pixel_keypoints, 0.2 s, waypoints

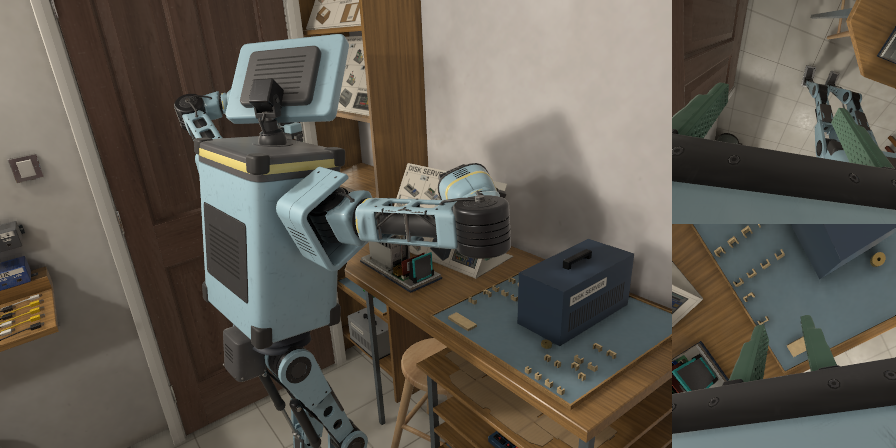R 375 69 1264, 42 80 42, 22 36 -91, 36. L -155 -240 1766, 12 92 38, 60 25 -76, 110. Base. Camera 791, -12 -92 -39

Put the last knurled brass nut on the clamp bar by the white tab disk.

R645492463656542465667556464 L451348500466402500447394500
